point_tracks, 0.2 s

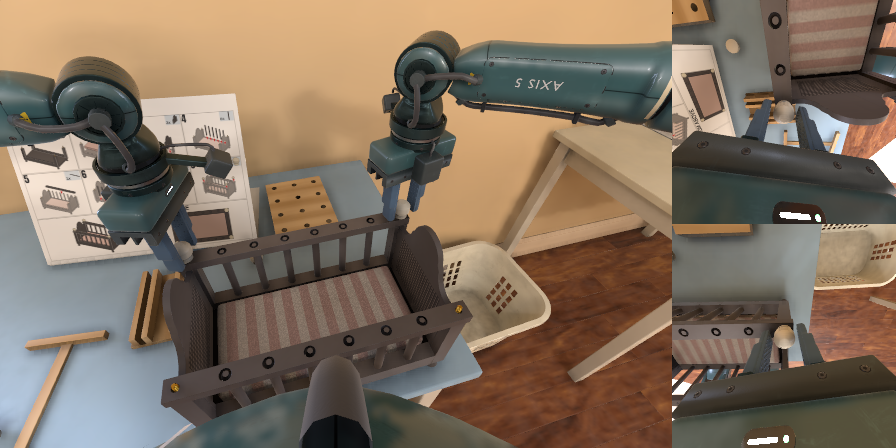R 103 -27 493, 0 71 71, 88 -33 33, 35. L -214 36 429, -1 71 71, -4 71 -71, 35. Base. Head 0 45. Camera 511, 0 -71 -71
0: (413.2, 137.9, 0.408)
1: (385.6, 211.7, 0.484)
2: (414.0, 200.6, 0.502)
10: (142.2, 179.0, 0.344)
11: (171.7, 265.2, 0.409)
12: (187.5, 234.4, 0.448)
base: (0.000, 0.000, 0.000)
head: (0.000, 0.785)

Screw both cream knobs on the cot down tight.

0: (413.1, 137.4, 0.408)
1: (391.0, 211.0, 0.484)
2: (409.0, 200.6, 0.501)
10: (142.3, 179.1, 0.344)
11: (176.3, 260.8, 0.415)
12: (183.3, 238.4, 0.443)
